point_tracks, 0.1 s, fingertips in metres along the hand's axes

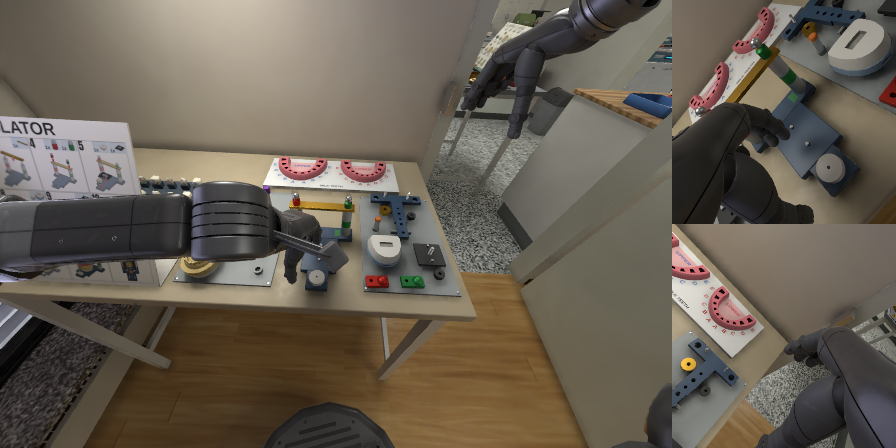R 260 -184 380, -4 69 72, -20 -71 67, 96, tips 15 -12 123, 21 106 124, 4 106 125, -13 107 122, -28 104 102. L -64 66 429, -6 68 73, -34 68 -65, 72, tips 15 -3 125, 24 -90 126, 7 -90 125, -10 -41 66, -21 -39 60. Base. Camera 1247, 4 -69 -73
0: (537.5, 19.0, 0.293)
1: (513.6, 129.3, 0.341)
2: (468.1, 102.4, 0.419)
3 thumb: (0.015, -0.012, 0.123)
4 index: (0.021, 0.106, 0.124)
5 middle: (0.004, 0.106, 0.125)
6 ring: (-0.013, 0.107, 0.122)
7 little: (-0.028, 0.104, 0.102)
10: (297.7, 212.8, 0.342)
11: (290.7, 277.4, 0.399)
12: (311.6, 239.8, 0.460)
13 thumb: (0.015, -0.003, 0.125)
14 index: (0.024, -0.090, 0.126)
15 middle: (0.007, -0.090, 0.125)
16 ring: (-0.010, -0.041, 0.066)
17 little: (-0.021, -0.039, 0.060)
base: (0.000, 0.000, 0.000)

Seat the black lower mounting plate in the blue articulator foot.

0: (537.5, 19.0, 0.293)
1: (513.6, 129.3, 0.341)
2: (468.1, 102.4, 0.418)
10: (291.2, 209.7, 0.347)
11: (289.1, 275.2, 0.403)
12: (302.7, 236.6, 0.466)
15 middle: (0.007, -0.091, 0.126)
16 ring: (-0.010, -0.041, 0.065)
